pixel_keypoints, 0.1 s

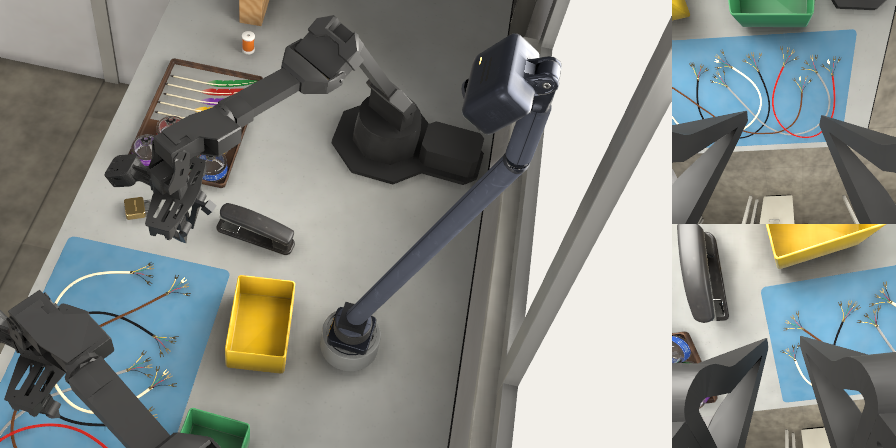R -250 10 1527, -3 59 80, -29 76 -58, 29. L -373 229 1273, -5 59 80, -31 75 -58, 66. Camera 2220, 8 -58 -81

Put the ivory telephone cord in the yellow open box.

R319444509331497507323527509 L212683500
